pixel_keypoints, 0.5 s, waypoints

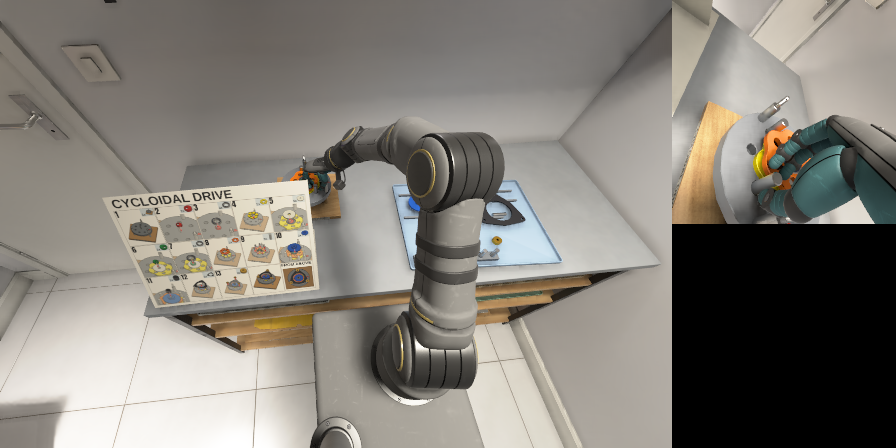R -58 -112 772, -4 51 86, -91 -38 18, 19, tips 13 24 104, 20 56 105, 6 55 105. Base. Head -6 57. Camera 690, 0 -55 -83

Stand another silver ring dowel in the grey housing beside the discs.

R496381420503438428488427435t500500500i500500500m500501500 B500500500
